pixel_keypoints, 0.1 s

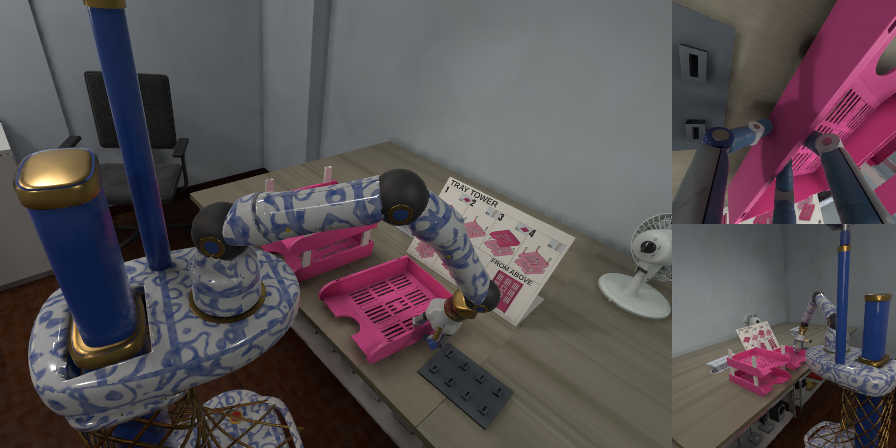R 229 276 1012, -32 50 80, -42 -83 35, 9, tips 0 -24 147, 6 4 147, -6 4 147. Base. Camera 822, 10 -82 -56

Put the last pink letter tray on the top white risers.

R613620482589648486585637482t500508497i492495495m507495495 B500500500
